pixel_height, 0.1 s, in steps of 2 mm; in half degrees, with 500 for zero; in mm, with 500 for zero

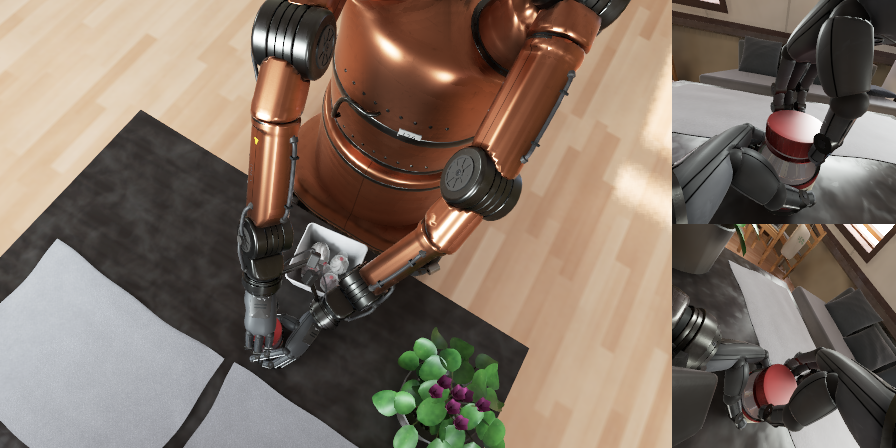R 1 1044 242, 1 100 1, -5 1 -100, 49, tips 12 12 105, 18 74 105, 2 73 105, -11 66 102. L -7 1102 236, -84 53 13, 14 -1 99, 62, tips 13 -2 104, 18 -80 107, 4 -73 106, -10 -75 102. Camera 1597, 11 91 39, 99 -12 0

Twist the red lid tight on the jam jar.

R265327275501526500485t506543483i499471495m501482497r501496500 L260337246500500500485t502451488i500516501m499512499r500501500
